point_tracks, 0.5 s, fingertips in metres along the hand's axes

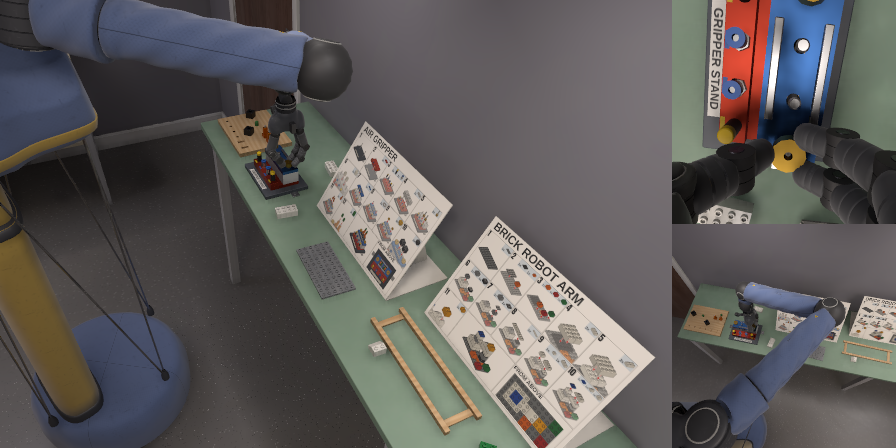R -151 -198 1620, -4 76 65, 86 -30 41, 13, tips 0 -19 176, 15 17 178, -15 18 177. Base. Camera 1004, 4 -76 -65
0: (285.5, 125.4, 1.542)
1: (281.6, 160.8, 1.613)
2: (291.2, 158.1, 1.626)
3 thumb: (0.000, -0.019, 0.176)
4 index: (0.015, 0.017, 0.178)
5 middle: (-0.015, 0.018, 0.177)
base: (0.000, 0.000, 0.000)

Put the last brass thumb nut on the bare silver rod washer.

0: (285.5, 125.5, 1.542)
1: (279.5, 161.5, 1.610)
2: (293.2, 157.6, 1.629)
3 thumb: (0.000, -0.025, 0.177)
4 index: (0.015, 0.026, 0.178)
5 middle: (-0.015, 0.024, 0.178)
